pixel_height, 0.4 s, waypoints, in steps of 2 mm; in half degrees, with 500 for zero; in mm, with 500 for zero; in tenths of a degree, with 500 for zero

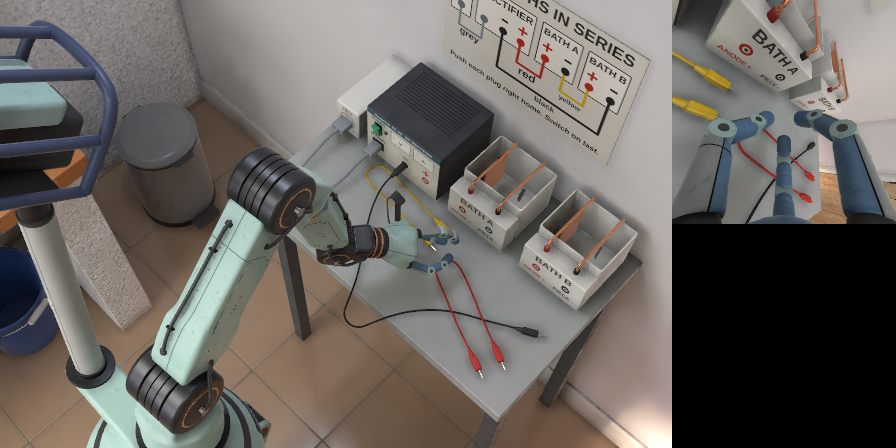R 159 1468 806, 87 45 19, 40 -44 -80, 27, tips 0 -21 147, 19 11 147, -19 11 147. Base. Camera 2391, -4 86 51, 100 4 0

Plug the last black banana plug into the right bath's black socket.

R500298459499551525499t500500500i500500500m501500500 B500500500
